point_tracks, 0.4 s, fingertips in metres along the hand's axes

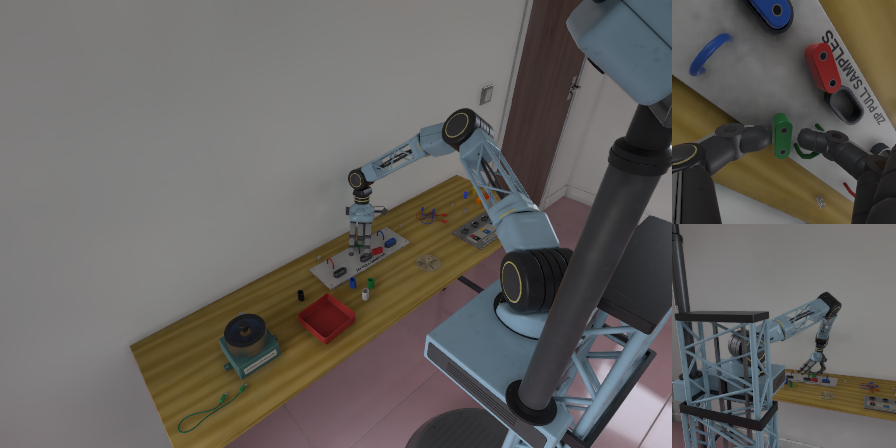R 107 74 1626, 2 91 40, -15 40 -90, 27, tips 0 -27 158, 30 125 157, 0 24 160, -30 122 160. Base. Camera 1051, -5 -81 -59
0: (360.9, 214.1, 1.578)
1: (361.4, 238.3, 1.647)
2: (360.3, 243.3, 1.605)
3 thumb: (0.000, -0.027, 0.158)
4 index: (0.030, 0.125, 0.157)
5 middle: (0.000, 0.024, 0.160)
6 ring: (-0.030, 0.122, 0.160)
base: (0.000, 0.000, 0.000)

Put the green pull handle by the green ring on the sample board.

0: (360.9, 214.6, 1.579)
1: (361.3, 239.1, 1.646)
2: (360.4, 243.4, 1.610)
3 thumb: (0.000, -0.022, 0.158)
4 index: (0.030, 0.124, 0.158)
5 middle: (0.000, 0.020, 0.160)
6 ring: (-0.030, 0.125, 0.157)
